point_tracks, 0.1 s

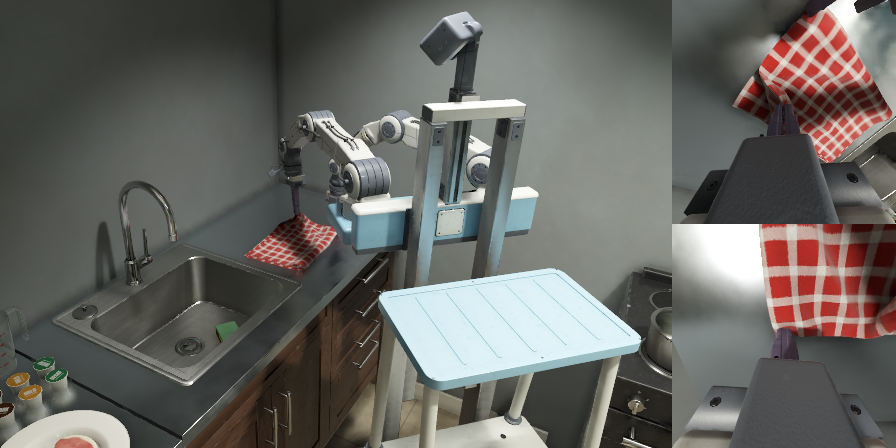R 1 6 2087, -5 88 47, -86 -28 42, 0. L -145 -47 2074, 7 96 26, 39 22 -90, 2. Camera 1886, 3 -89 -45
0: (337.2, 195.6, 2.030)
1: (337.7, 225.5, 2.083)
2: (333.1, 224.0, 2.091)
10: (292.9, 178.2, 2.042)
11: (296.7, 210.8, 2.064)
12: (294.8, 209.6, 2.084)

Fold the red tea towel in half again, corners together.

0: (337.2, 195.7, 2.030)
1: (337.7, 225.5, 2.083)
2: (333.1, 224.0, 2.091)
10: (289.5, 175.8, 2.069)
11: (292.0, 207.3, 2.104)
12: (290.4, 205.7, 2.121)
